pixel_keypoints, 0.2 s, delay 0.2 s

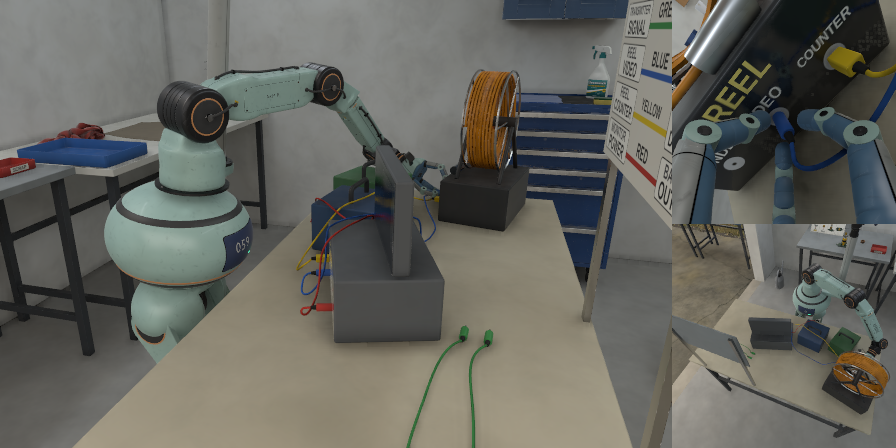R 318 -100 1572, 75 52 -42, -42 85 31, 29, tips 0 -22 146, 20 11 146, -20 11 146. Base. Camera 493, 0 -94 -34

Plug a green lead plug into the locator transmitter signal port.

R573419501t500500500i500500500m499500499 B500500500
